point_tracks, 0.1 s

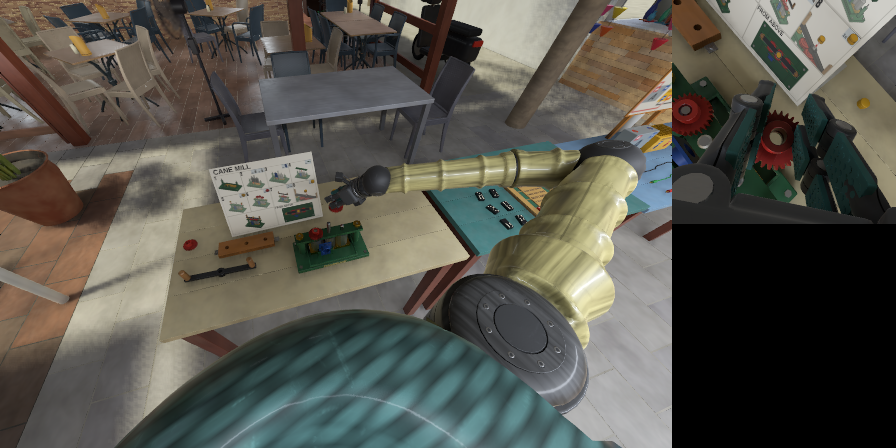R -6 -93 859, -54 14 83, 60 -63 49, 27. Base. Head -33 51. Camera 841, 0 -63 -78
0: (353.0, 189.9, 0.759)
1: (329.6, 201.8, 0.847)
2: (337.2, 194.5, 0.870)
base: (0.000, 0.000, 0.000)
head: (-0.576, 0.889)

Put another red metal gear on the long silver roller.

0: (350.0, 194.6, 0.730)
1: (327.1, 206.0, 0.819)
2: (329.9, 202.5, 0.830)
